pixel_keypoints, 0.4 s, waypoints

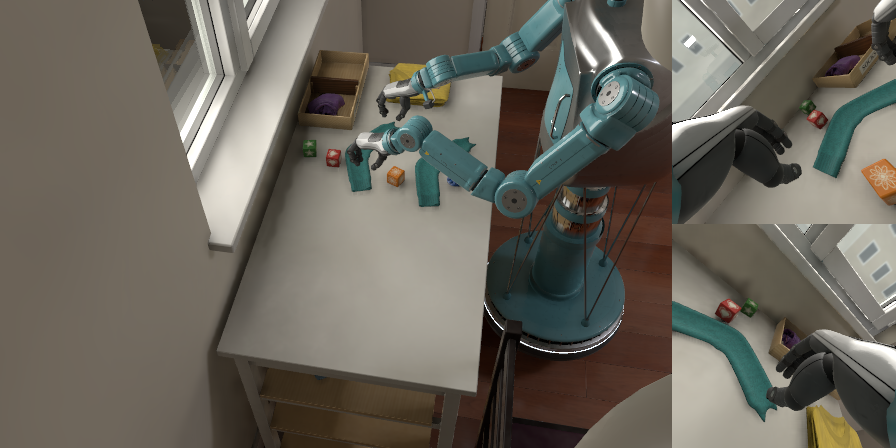R 163 -319 1999, -8 59 80, -92 -35 16, 26, tips 15 26 124, 21 67 126, 4 68 125. L 82 -163 1820, -11 56 82, 88 44 -19, 27, tips 15 -26 124, 21 -67 125, 4 -68 125. Base. Camera 1423, -6 -64 -77

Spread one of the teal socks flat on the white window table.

R561291502563341501546333502t500500500i500500500m500500500 L535363535537414532522405532t500500500i500500500m500501500 B500500500
